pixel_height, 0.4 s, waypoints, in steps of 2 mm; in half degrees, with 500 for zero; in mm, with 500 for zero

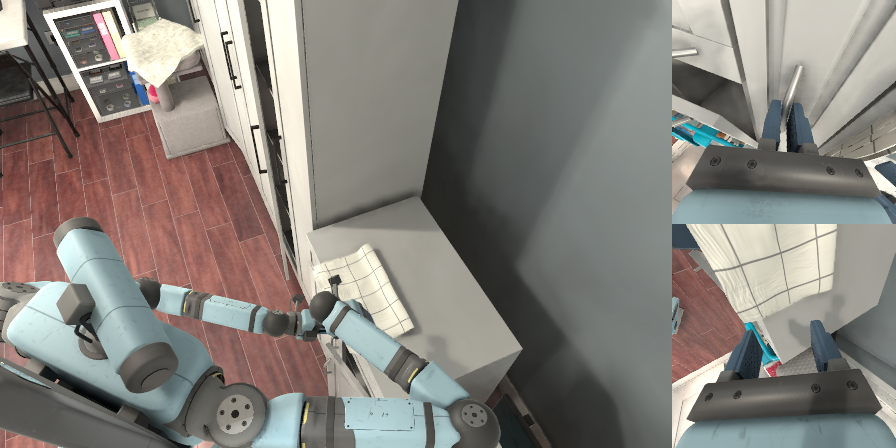R 42 1173 565, 45 88 15, 83 -48 28, 61. L -28 1373 665, 93 34 12, 33 -94 6, 12. Camera 2162, -1 79 61, 100 1 0

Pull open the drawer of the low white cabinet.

R357326494500501500501 L331325395502501501490
